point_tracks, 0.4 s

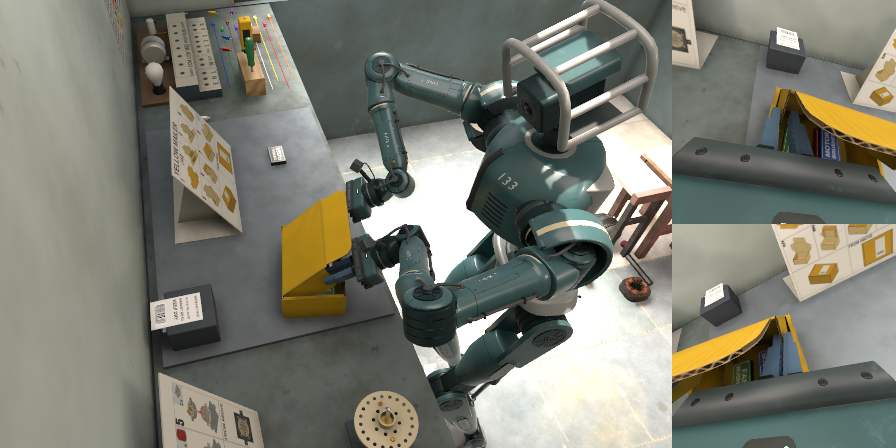R -31 -29 1367, -89 32 33, 2 -68 73, 2. L -15 119 1237, -87 38 31, -13 -78 61, 13. Base. Camera 1148, 2 -67 -74
0: (365.9, 195.1, 1.327)
1: (322.6, 214.3, 1.359)
2: (323.0, 208.5, 1.375)
10: (375.2, 255.9, 1.200)
11: (327.4, 269.1, 1.247)
12: (329.1, 281.1, 1.227)
base: (0.000, 0.000, 0.000)

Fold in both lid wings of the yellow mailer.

0: (365.5, 195.7, 1.327)
1: (322.7, 215.2, 1.360)
2: (323.0, 209.9, 1.375)
10: (378.7, 255.5, 1.194)
11: (330.4, 266.4, 1.246)
12: (332.7, 283.3, 1.218)
